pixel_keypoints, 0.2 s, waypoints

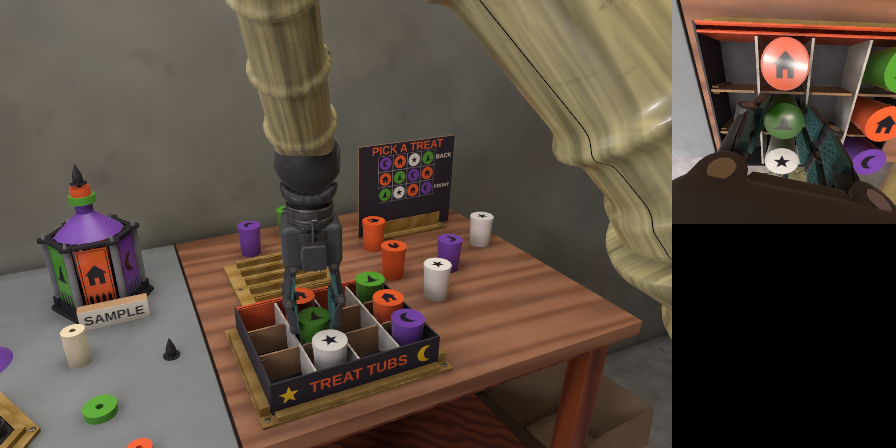R -32 128 758, 2 92 40, 99 -7 13, 46. Base. Camera 1302, -1 -92 -40

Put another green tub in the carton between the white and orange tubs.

R474519500450634499502626501 B500500500
